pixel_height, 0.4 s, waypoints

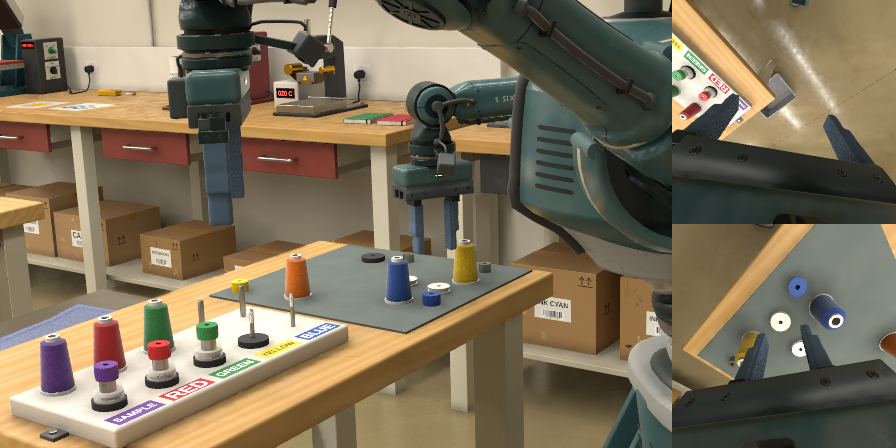R 128 401 1613, 0 100 -1, -93 0 -38, 42. L -111 199 1013, 0 100 0, 0 0 -100, 110. Base. Camera 479, -1 22 98, 100 5 0

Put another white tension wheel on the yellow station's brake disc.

R437283014500500500500 L226197280 B500500500
